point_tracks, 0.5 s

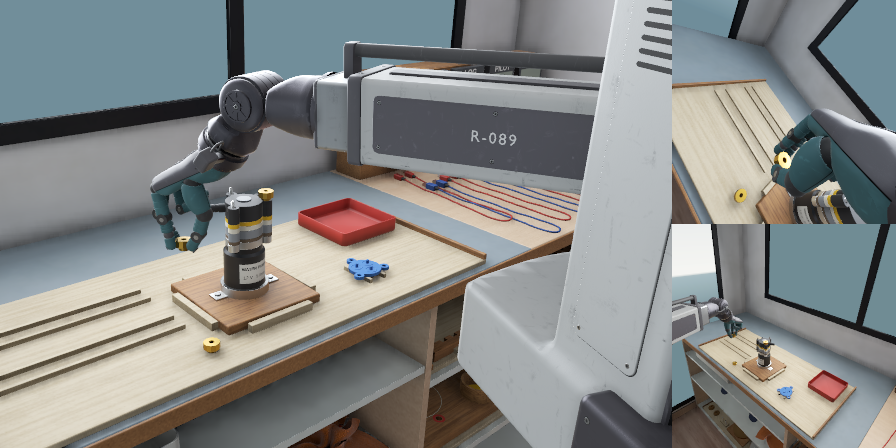R -208 22 944, -2 92 39, -90 -18 38, 15, tips 14 33 121, 24 60 122, 6 65 123, -8 29 64, -17 31 56. Base. Camera 572, 3 -92 -38
0: (175.7, 154.3, 0.898)
1: (192.0, 241.8, 0.937)
2: (170.8, 236.8, 0.951)
3: (0.014, 0.033, 0.121)
4: (0.024, 0.060, 0.122)
5: (0.006, 0.065, 0.123)
6: (-0.008, 0.029, 0.064)
7: (-0.017, 0.031, 0.056)
base: (0.000, 0.000, 0.000)

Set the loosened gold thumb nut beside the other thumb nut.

0: (165.8, 233.0, 0.907)
1: (173.6, 316.5, 0.946)
2: (169.3, 309.8, 0.962)
3: (0.015, 0.046, 0.116)
4: (0.023, 0.055, 0.121)
5: (0.005, 0.055, 0.119)
6: (-0.008, 0.029, 0.063)
7: (-0.017, 0.031, 0.057)
